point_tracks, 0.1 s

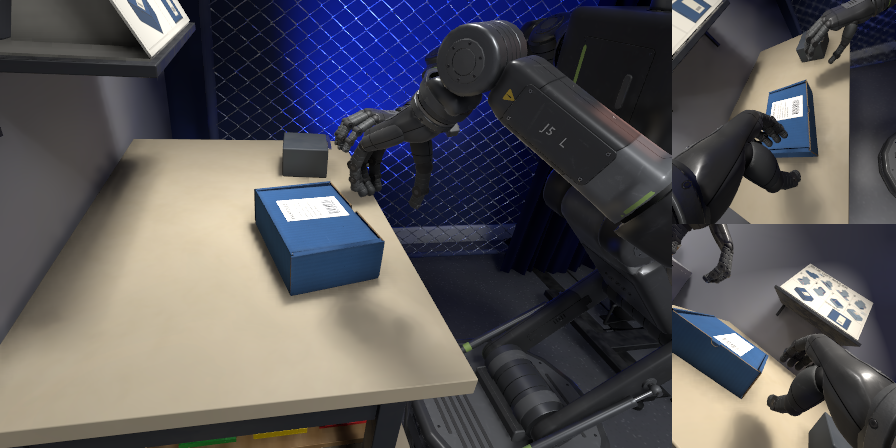R 41 -143 879, -64 77 2, -56 -44 -71, 55, tips 15 11 125, 21 81 126, 4 81 126, -12 82 122, -27 84 109. L 84 -47 606, 0 85 52, 74 35 -57, 55, tips 15 -12 124, 21 -82 126, 4 -82 125, -13 -82 121, -27 -84 109. Base. Camera 1234, 8 -86 -50
0: (391.2, 109.3, 0.877)
1: (363.6, 163.8, 0.906)
2: (344.8, 143.8, 0.853)
3: (0.015, 0.011, 0.125)
4: (0.021, 0.081, 0.126)
5: (0.004, 0.081, 0.126)
6: (-0.012, 0.082, 0.122)
7: (-0.027, 0.084, 0.109)
10: (399.5, 107.0, 0.543)
11: (415.4, 198.5, 0.585)
12: (372.6, 182.7, 0.628)
13: (0.015, -0.012, 0.124)
14: (0.021, -0.082, 0.126)
15: (0.004, -0.082, 0.125)
16: (-0.013, -0.082, 0.121)
17: (-0.027, -0.084, 0.109)
base: (0.000, 0.000, 0.000)

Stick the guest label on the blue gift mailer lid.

0: (391.9, 109.7, 0.876)
1: (364.0, 164.1, 0.905)
2: (345.3, 144.2, 0.852)
4: (0.021, 0.082, 0.126)
6: (-0.012, 0.083, 0.122)
10: (408.6, 106.4, 0.523)
11: (424.8, 201.2, 0.564)
12: (380.0, 184.9, 0.607)
16: (-0.013, -0.081, 0.121)
